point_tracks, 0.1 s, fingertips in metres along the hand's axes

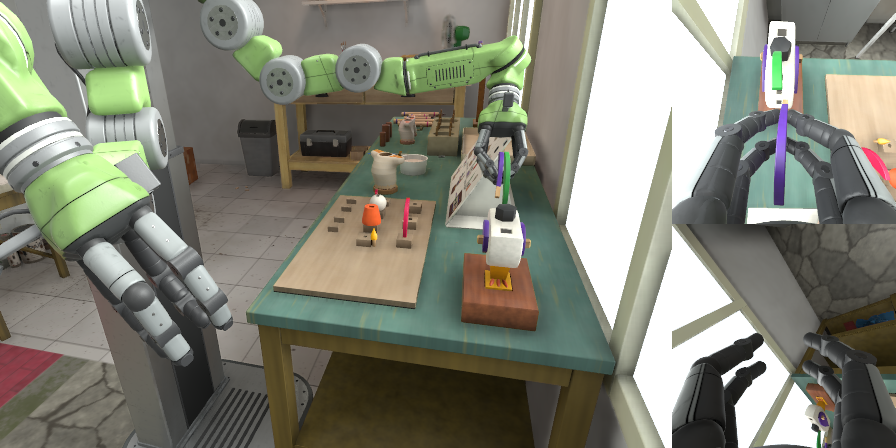R -117 82 353, 57 80 17, -50 18 85, 44, tips 19 -30 147, 18 30 146, -18 30 146, -18 -30 147. L 321 -96 884, -13 97 -18, -96 -8 26, 1, tips 18 8 145, 18 -9 146, -18 -6 145, -18 3 146. Base. Camera 490, -4 -91 -41
0: (85.0, 204.3, 0.333)
1: (196.1, 328.3, 0.326)
2: (178.5, 326.5, 0.380)
3 thumb: (0.019, -0.030, 0.147)
4 index: (0.018, 0.030, 0.146)
5 middle: (-0.018, 0.030, 0.146)
6 ring: (-0.018, -0.030, 0.147)
10: (501.4, 117.6, 0.906)
11: (492.2, 173.9, 0.886)
12: (503.3, 174.5, 0.881)
13 thumb: (0.018, 0.008, 0.145)
14 index: (0.018, -0.009, 0.146)
15 middle: (-0.018, -0.006, 0.145)
16 ring: (-0.018, 0.003, 0.146)
base: (0.000, 0.000, 0.000)

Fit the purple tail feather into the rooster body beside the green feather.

0: (85.0, 204.4, 0.333)
1: (196.3, 328.4, 0.326)
2: (178.5, 326.7, 0.380)
4 index: (0.018, 0.030, 0.147)
5 middle: (-0.018, 0.030, 0.147)
10: (505.4, 122.0, 0.894)
11: (497.1, 178.9, 0.872)
12: (508.1, 179.3, 0.867)
13 thumb: (0.018, -0.023, 0.124)
14 index: (0.018, 0.036, 0.110)
15 middle: (-0.018, 0.037, 0.109)
16 ring: (-0.018, -0.041, 0.106)
